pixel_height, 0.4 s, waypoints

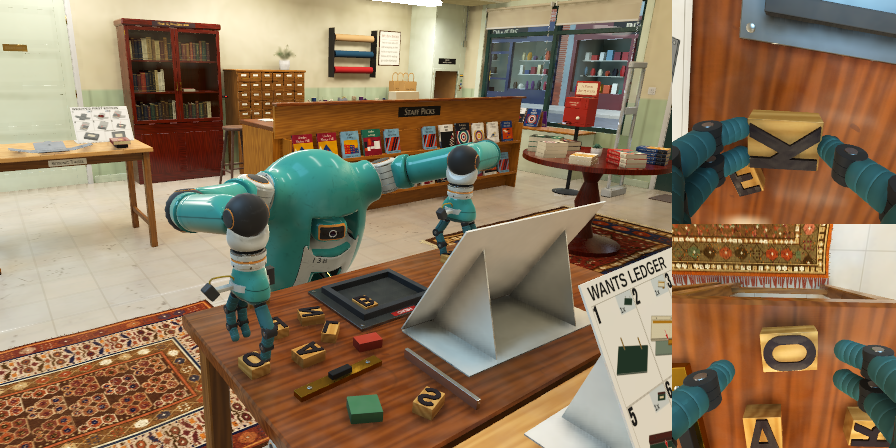R -139 466 772, 1 100 1, -63 0 78, 70, tips 0 -44 145, 12 43 147, -12 43 147. L 302 439 1153, 0 100 -2, -65 1 76, 45, tips 0 32 145, 12 -31 146, -12 -31 146. Base. Camera 529, 1 30 95, 100 -2 0

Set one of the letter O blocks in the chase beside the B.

R252351039500499501488t500507500i500493500m500493500 L453253090500500500485t500483496i500513497m500513497
